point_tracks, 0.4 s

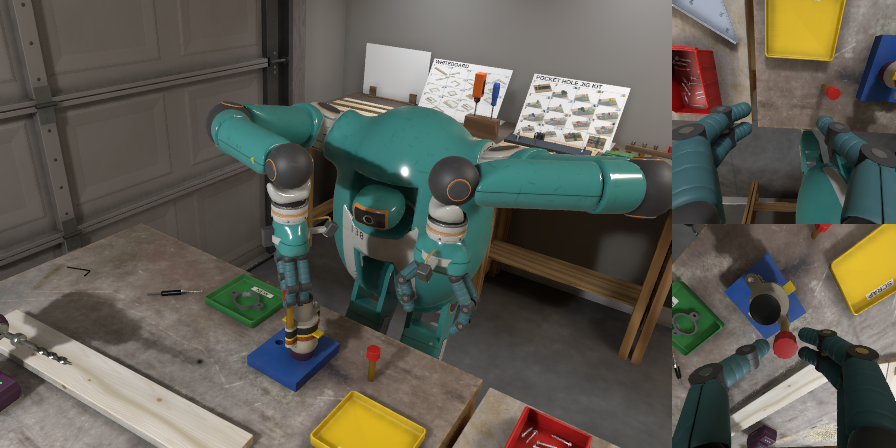R -81 119 931, -4 89 45, 38 43 -82, 30, tips 0 -24 145, 12 23 146, -12 23 146. L 159 146 872, -4 89 46, -82 -29 49, 68, tips 0 44 145, 12 -42 146, -12 -42 146. Base. Camera 721, 4 -89 -45
0: (288.7, 230.4, 0.877)
1: (284.3, 283.5, 0.952)
2: (293.1, 298.8, 0.911)
3: (0.000, -0.024, 0.145)
4: (0.012, 0.023, 0.146)
5: (-0.012, 0.023, 0.146)
10: (441.9, 248.9, 0.817)
11: (408.0, 302.6, 0.893)
12: (457.2, 322.9, 0.850)
13: (0.000, 0.044, 0.145)
14: (0.012, -0.042, 0.146)
15: (-0.012, -0.042, 0.146)
base: (0.000, 0.000, 0.000)

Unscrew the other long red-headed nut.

0: (290.3, 230.0, 0.877)
1: (298.4, 284.3, 0.950)
2: (281.3, 297.3, 0.912)
3: (0.000, -0.023, 0.145)
10: (442.1, 248.5, 0.817)
11: (408.0, 302.2, 0.893)
12: (457.4, 322.5, 0.850)
13: (0.000, 0.043, 0.145)
